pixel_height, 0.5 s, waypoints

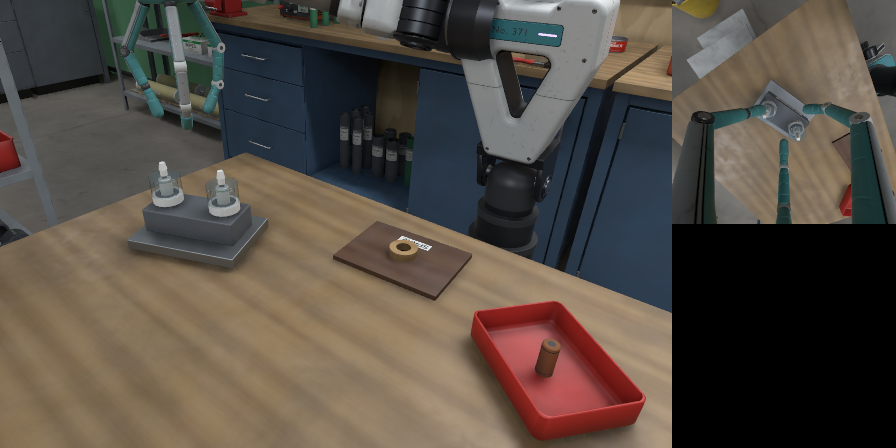R -212 226 690, -1 100 0, 98 1 -19, 65, tips 0 -38 199, 34 20 199, -33 19 200. Camera 410, 0 51 86, 100 -1 0

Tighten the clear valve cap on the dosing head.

R186110185501502499501t500499500i500500500m499500500
